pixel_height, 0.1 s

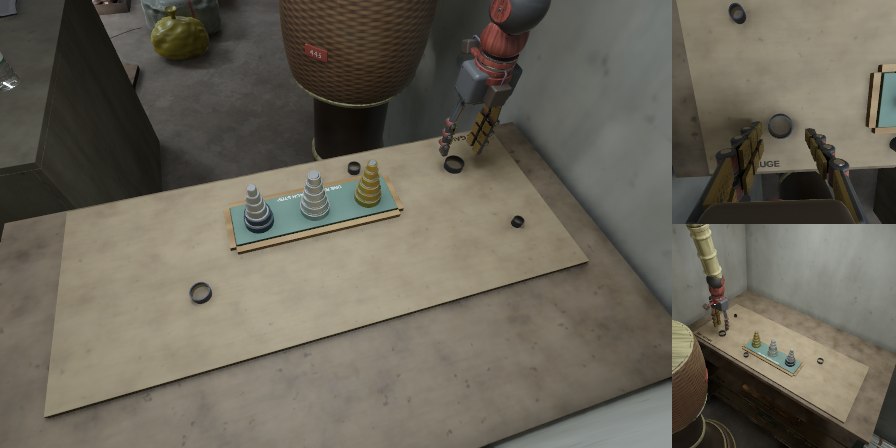R 271 550 579, -1 100 0, -96 -1 -28, 58. Camera 635, 2 83 56, 100 -3 0

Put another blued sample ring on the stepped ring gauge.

R458152056500500498500
